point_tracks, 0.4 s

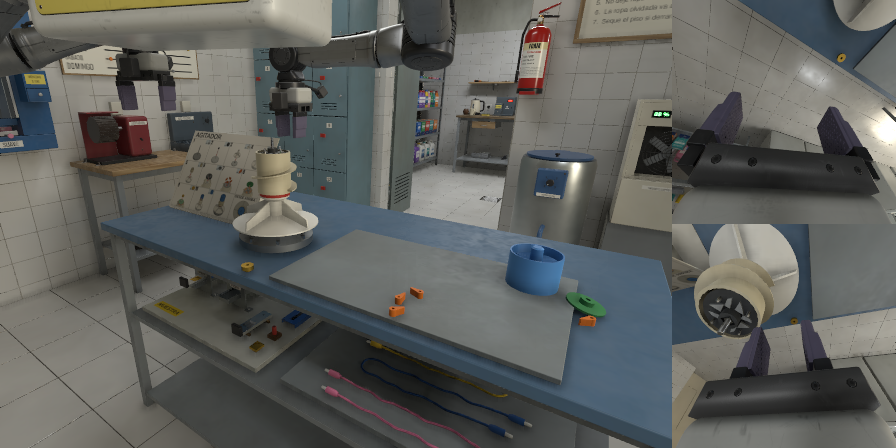R -111 -229 946, -1 94 34, 81 20 -55, 41. L -418 -266 847, -1 95 33, 96 10 -27, 94. Base. Camera 404, 1 -95 -33
0: (289.0, 79.5, 0.906)
1: (281.5, 130.2, 0.963)
2: (299.8, 131.9, 0.930)
10: (138.9, 44.7, 0.808)
11: (169.0, 104.1, 0.832)
12: (127.0, 103.4, 0.863)
base: (0.000, 0.000, 0.000)

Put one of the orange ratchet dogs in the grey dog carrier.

0: (314.0, 102.8, 0.865)
1: (305.2, 154.3, 0.923)
2: (324.4, 157.0, 0.887)
10: (138.9, 44.7, 0.808)
11: (168.9, 104.2, 0.832)
12: (127.0, 103.4, 0.863)
